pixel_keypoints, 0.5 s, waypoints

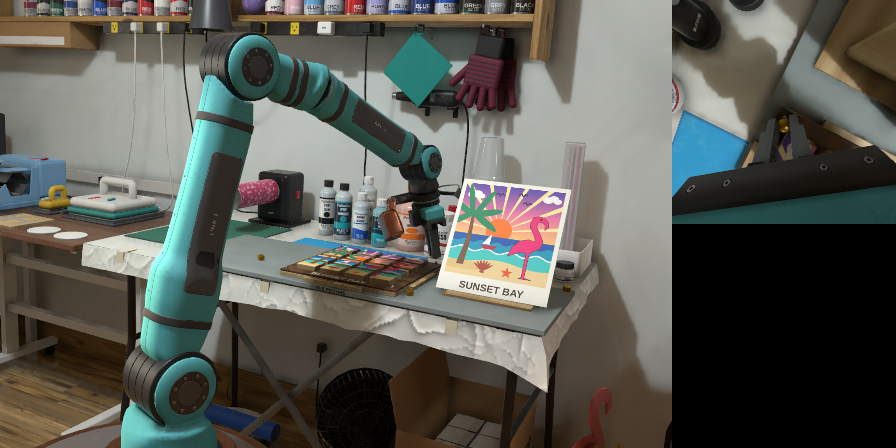R 241 68 1696, 18 95 23, 20 20 -96, 17. Camera 440, 5 -98 -19

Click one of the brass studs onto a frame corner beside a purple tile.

R591478502597545499600550504
